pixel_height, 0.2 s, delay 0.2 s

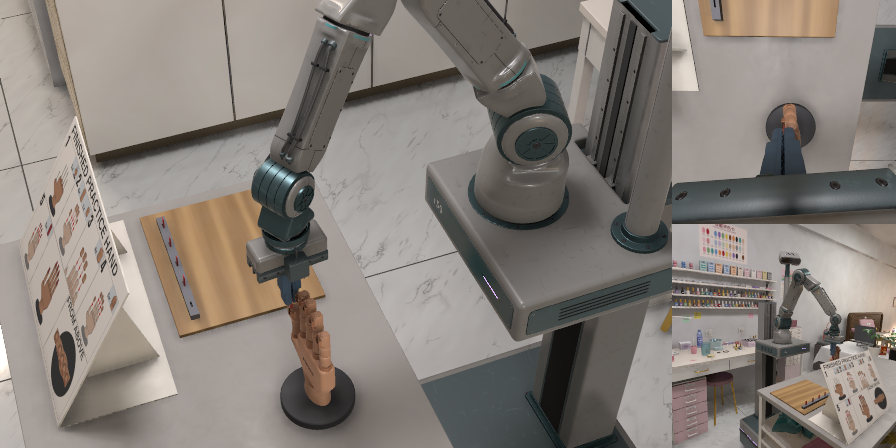R -88 1282 1121, 0 100 0, 90 0 43, 1. Base. Camera 1470, -1 71 70, 100 1 0

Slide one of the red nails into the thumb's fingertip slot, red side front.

R289297178500500500501 B500500500
